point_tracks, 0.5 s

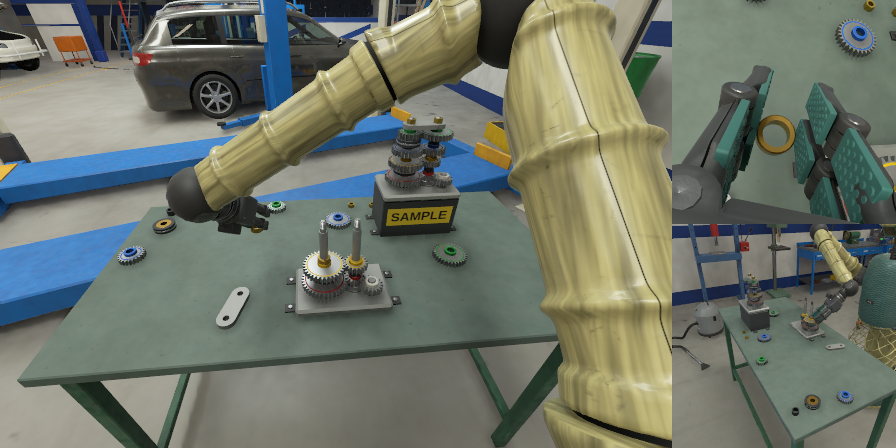R -187 -15 700, 14 13 98, 98 11 -15, 28. Base. Head -11 35. Camera 583, 0 -82 -58
0: (230.2, 207.0, 0.582)
1: (245.3, 215.3, 0.703)
2: (264.8, 217.5, 0.696)
base: (0.000, 0.000, 0.000)
head: (-0.198, 0.615)

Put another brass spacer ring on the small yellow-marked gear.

0: (296.7, 181.9, 0.522)
1: (296.1, 196.4, 0.641)
2: (314.3, 196.7, 0.640)
